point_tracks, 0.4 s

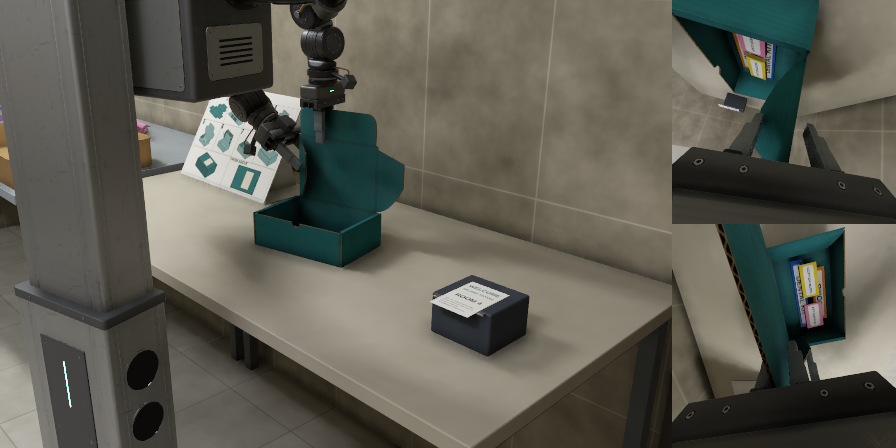R -28 -196 1571, 0 94 33, -56 28 -78, 12. L -70 -146 1617, 67 70 -25, 56 -26 79, 56. Base. Camera 1353, 0 -94 -34
0: (322.0, 82.6, 1.532)
1: (326.5, 134.9, 1.584)
2: (318.3, 137.5, 1.559)
10: (271.4, 126.3, 1.647)
11: (314.5, 157.4, 1.647)
12: (294.9, 163.5, 1.587)
base: (0.000, 0.000, 0.000)

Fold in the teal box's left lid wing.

0: (322.0, 82.7, 1.532)
1: (328.2, 134.5, 1.589)
2: (316.6, 138.0, 1.554)
10: (271.8, 126.3, 1.648)
11: (307.7, 159.6, 1.625)
12: (302.5, 161.2, 1.609)
base: (0.000, 0.000, -0.001)
